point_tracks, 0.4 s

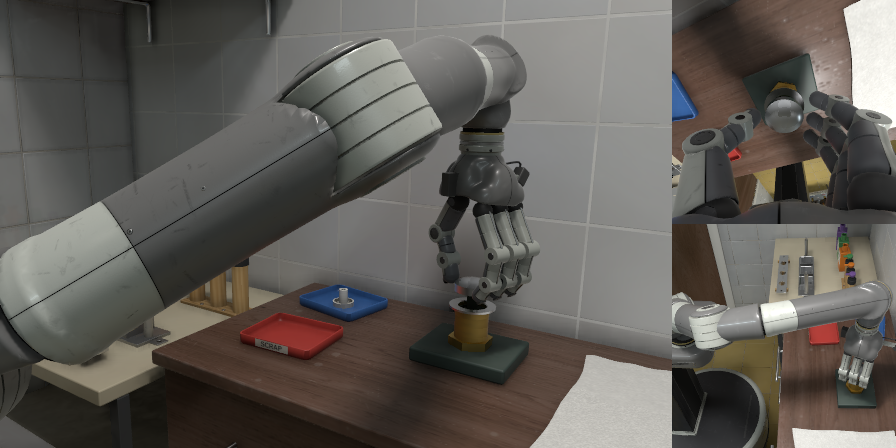R 196 74 837, -1 98 20, 55 17 -81, 62, tips 0 -44 176, 30 41 178, 0 42 178, -30 41 178. Base. Camera 369, 1 -98 -20
0: (477.5, 191.9, 0.813)
1: (451.8, 268.4, 0.871)
2: (494.7, 282.6, 0.804)
3: (0.000, -0.044, 0.176)
4: (0.030, 0.041, 0.178)
5: (0.000, 0.042, 0.178)
6: (-0.030, 0.041, 0.178)
base: (0.000, 0.000, 0.000)

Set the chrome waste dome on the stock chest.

0: (478.1, 192.3, 0.813)
1: (467.9, 269.4, 0.868)
2: (478.1, 282.3, 0.807)
3: (0.000, -0.038, 0.175)
4: (0.030, 0.023, 0.178)
5: (0.000, 0.034, 0.178)
6: (-0.030, 0.023, 0.178)
